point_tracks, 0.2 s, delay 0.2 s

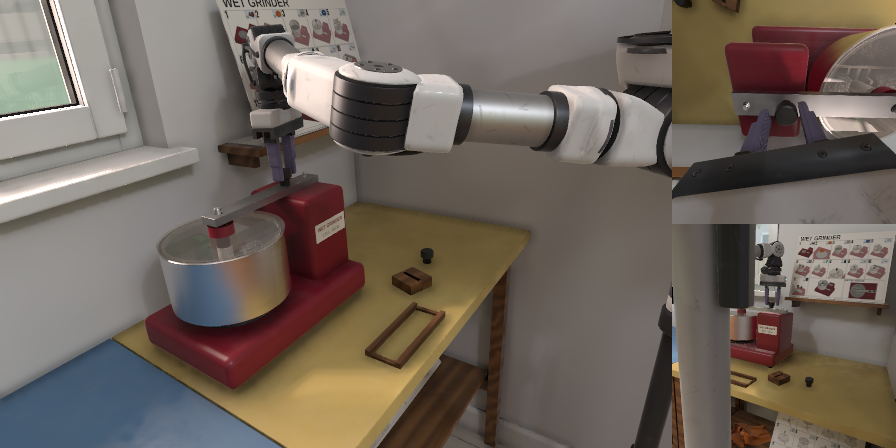R -99 -102 861, 8 92 39, -39 38 -84, 39. Base. Camera 498, -8 -92 -38
0: (275.3, 106.0, 0.815)
1: (290.6, 165.6, 0.886)
2: (275.6, 174.5, 0.836)
base: (0.000, 0.000, 0.000)

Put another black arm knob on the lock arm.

0: (274.4, 100.4, 0.810)
1: (290.8, 160.2, 0.885)
2: (273.7, 170.0, 0.828)
